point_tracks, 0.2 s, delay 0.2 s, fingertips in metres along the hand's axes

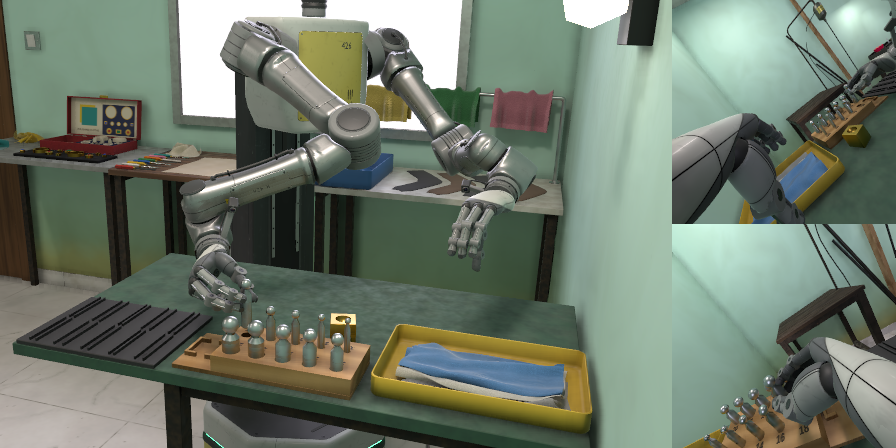R -153 124 1084, 74 50 -44, -60 20 -77, 11, tips 16 38 134, 26 65 136, 7 66 135, -11 47 60. L 234 58 1172, -28 95 -17, 43 28 86, 93, tips 10 4 133, 25 -106 136, 6 -106 136, -11 -107 132. Base. Camera 1303, 2 -96 -28
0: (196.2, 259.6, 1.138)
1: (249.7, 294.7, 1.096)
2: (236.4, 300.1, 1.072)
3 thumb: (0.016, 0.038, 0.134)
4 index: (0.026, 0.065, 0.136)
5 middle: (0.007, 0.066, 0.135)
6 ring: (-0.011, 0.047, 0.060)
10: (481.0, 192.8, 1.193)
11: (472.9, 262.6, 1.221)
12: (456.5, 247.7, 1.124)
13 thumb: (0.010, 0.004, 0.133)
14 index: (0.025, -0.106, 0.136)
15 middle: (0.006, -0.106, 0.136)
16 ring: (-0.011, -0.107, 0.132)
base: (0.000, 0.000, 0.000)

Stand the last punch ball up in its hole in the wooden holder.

0: (196.8, 262.0, 1.139)
1: (247.9, 298.2, 1.093)
2: (239.4, 301.7, 1.078)
3 thumb: (0.017, 0.070, 0.120)
4 index: (0.023, 0.048, 0.129)
5 middle: (0.006, 0.050, 0.128)
6 ring: (-0.011, 0.046, 0.060)
10: (481.0, 192.6, 1.193)
11: (473.0, 262.4, 1.221)
12: (456.5, 247.4, 1.124)
